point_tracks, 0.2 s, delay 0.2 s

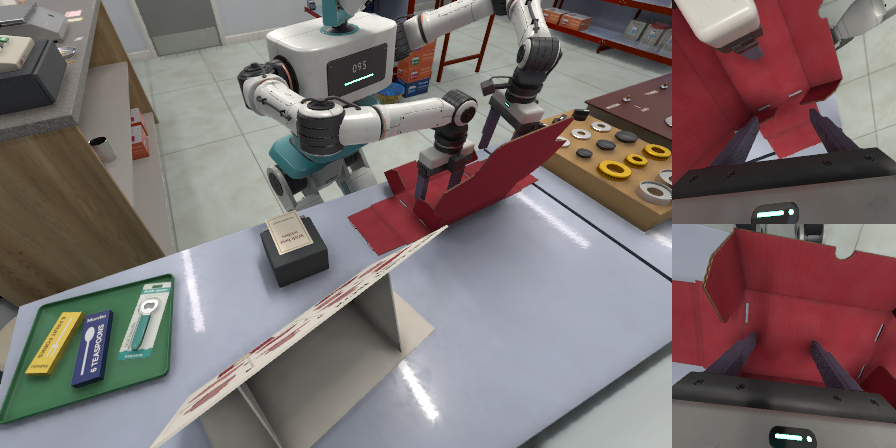R 265 -63 857, 4 70 72, 88 -37 31, 99. L 421 -183 855, 3 64 77, -22 -75 63, 92. Base. Camera 603, -3 -69 -73
0: (442.9, 162.1, 0.771)
1: (416.2, 207.2, 0.839)
2: (450.9, 191.9, 0.876)
10: (510.4, 114.2, 0.763)
11: (482.0, 142.3, 0.890)
12: (504.2, 168.0, 0.820)
base: (0.000, 0.000, 0.000)

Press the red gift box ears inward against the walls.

0: (428.3, 138.1, 0.769)
1: (408.7, 182.3, 0.844)
2: (430.6, 173.6, 0.867)
10: (510.7, 119.7, 0.769)
11: (481.4, 145.0, 0.898)
12: (502.9, 172.3, 0.830)
